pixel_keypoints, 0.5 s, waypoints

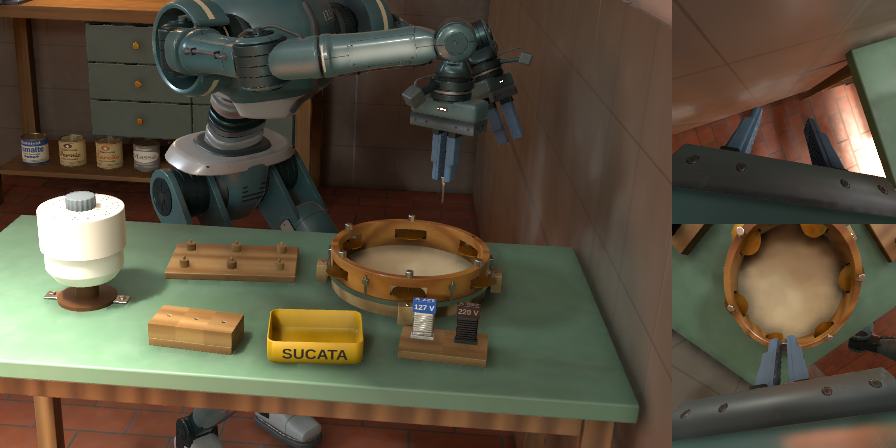R 171 -81 1433, -4 93 35, -82 -23 52, 10. L 351 -180 1831, 35 93 5, -58 26 -77, 55. Base. Camera 612, 3 -93 -35

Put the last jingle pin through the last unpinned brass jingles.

R648338533646447534635443530 L651283500663372500679361500 B500500500
